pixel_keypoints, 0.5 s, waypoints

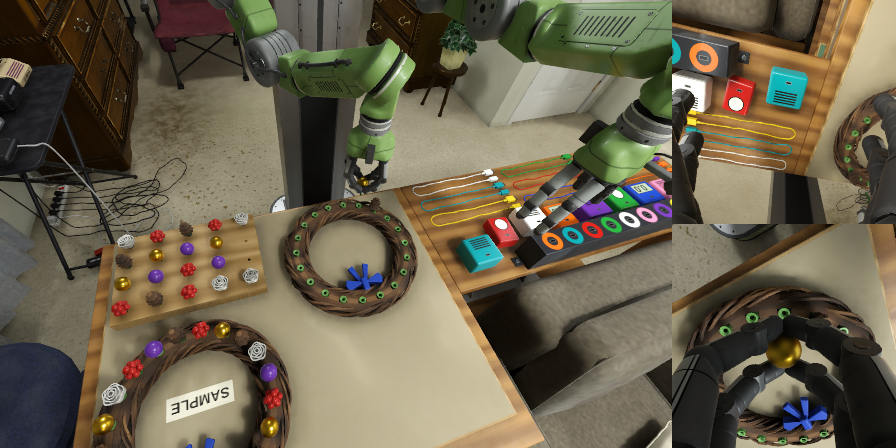R 62 -95 687, -7 59 81, 99 15 -3, 0, tips 18 -7 146, 18 6 147, -18 7 146, -18 -6 147. L 383 -33 510, -6 58 81, -88 36 -32, 126, tips 18 74 147, 18 -74 147, -18 -74 147, -18 74 147. Base. Camera 627, 6 -59 -81

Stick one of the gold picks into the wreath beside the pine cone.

R531397554520454547528455546t500502498i500496498m500496499r500504498 L781387500 B500500500
